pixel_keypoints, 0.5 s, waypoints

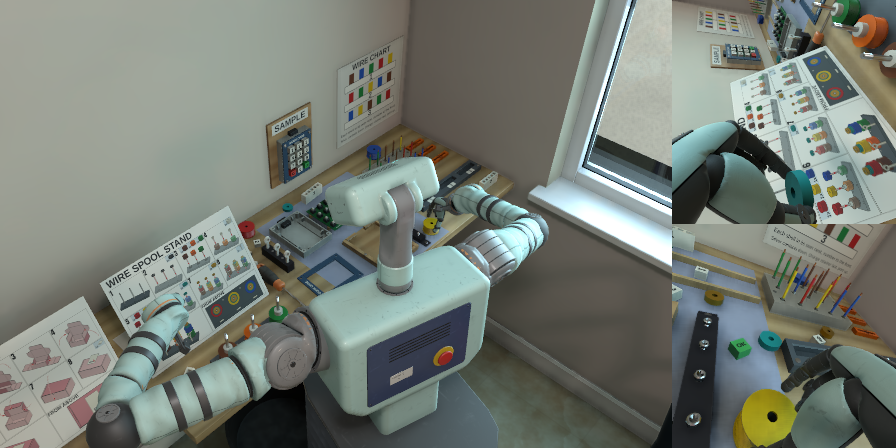R 294 -7 2113, -31 74 60, -16 -66 73, 38, tips 13 5 104, 13 74 105, 6 36 62. L -395 211 1569, -57 45 69, -36 62 -70, 17, tips 12 -18 105, 13 -60 105, 6 -37 56. Base. Camera 1441, 0 -74 -67

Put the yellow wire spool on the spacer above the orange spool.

R610453502596505504592491500t500506500i500492500m500500499 L348608500324642504329631497t500494498i501506499m500500500 B500500500
